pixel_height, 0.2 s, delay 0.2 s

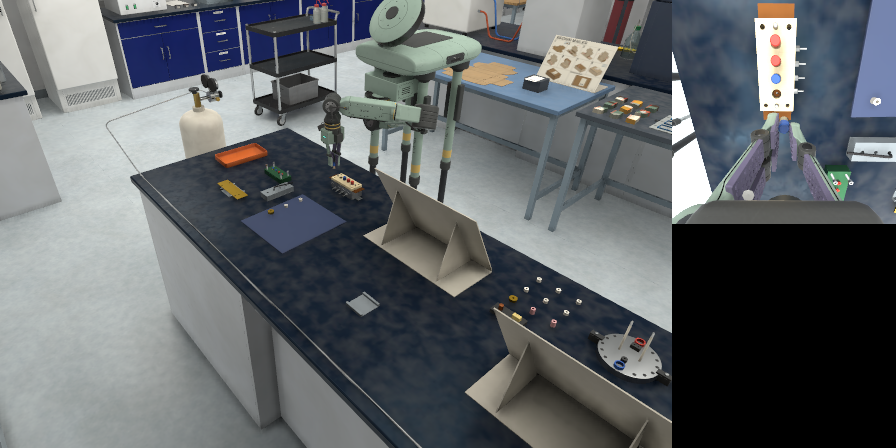R -15 909 1800, 0 100 0, -77 1 -64, 12. Base. Camera 1027, 0 56 83, 100 0 0

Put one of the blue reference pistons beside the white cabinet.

R314160096500500500488 B500500500
